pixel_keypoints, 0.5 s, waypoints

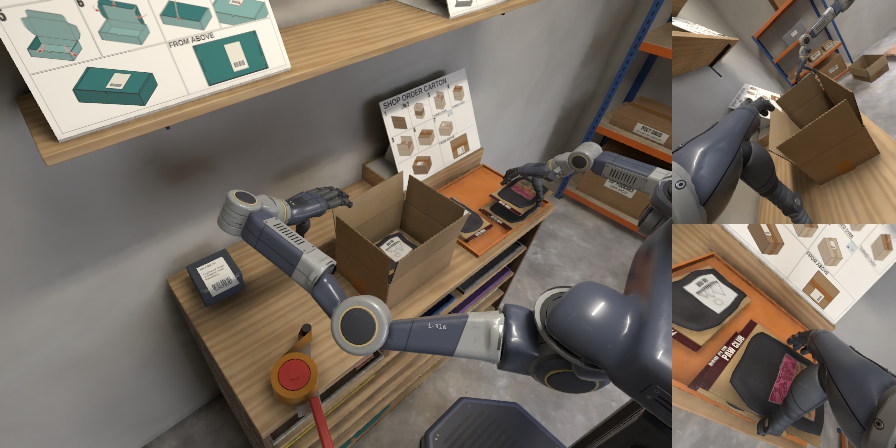R 611 -102 1305, -1 70 72, -61 -57 54, 96, tips 16 -19 120, 21 114 121, 4 113 122, -13 112 120, -28 104 102. L -28 14 909, 29 50 82, -72 67 -15, 96, tips 15 36 106, 21 -129 107, 4 -130 108, -12 -131 104, -31 -125 83. Base. Camera 932, 0 -71 -70

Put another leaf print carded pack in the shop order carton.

R696407498699465497668438498t497513503i500484505m500496500r500495501l500501500 L469465500469533500505482501t500500500i500500500m500500500r499499500l500500500 B500500500
